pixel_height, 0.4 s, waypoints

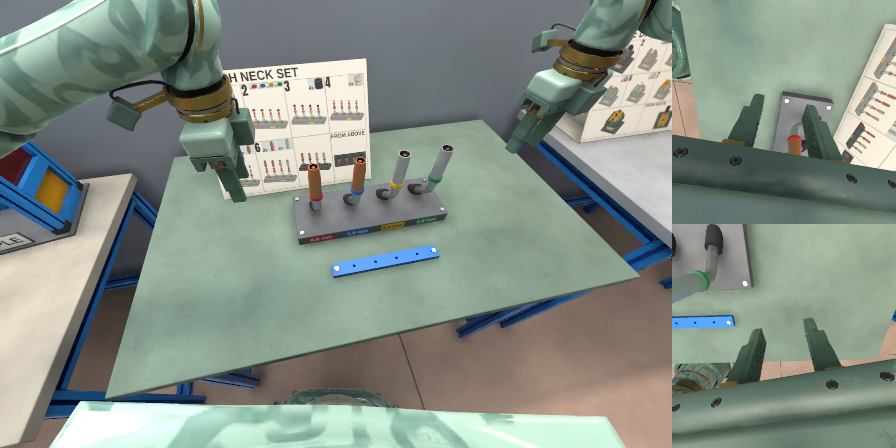R 353 276 392, 0 100 1, 92 0 39, 43. L -155 275 283, -1 100 0, -15 0 99, 43. Base. Camera 507, 0 81 59, 100 0 0

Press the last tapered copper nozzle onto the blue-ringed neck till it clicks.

done
